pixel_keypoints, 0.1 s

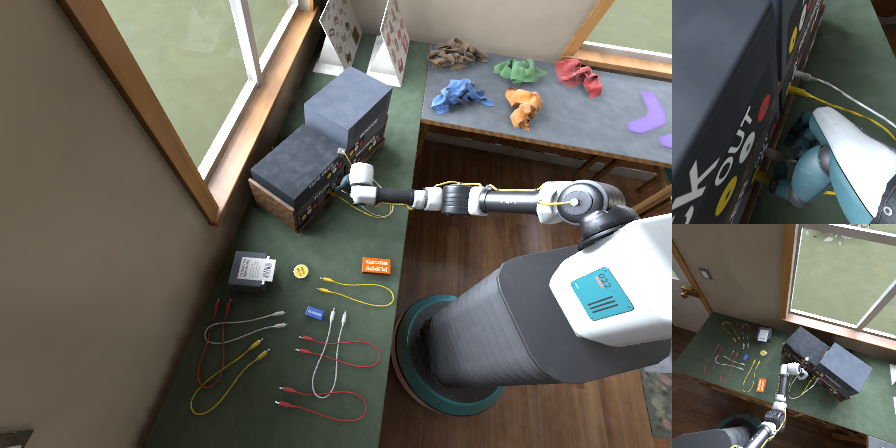R 13 -139 1210, -60 40 69, 54 -43 72, 11, tips 17 28 106, 18 66 108, 6 43 74, -10 40 65, -21 39 59. Base. Camera 1054, 3 -48 -88

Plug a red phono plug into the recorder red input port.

R529423464505450464511444471t500500499i499500499m500500500r500500500l501500500 B500500500
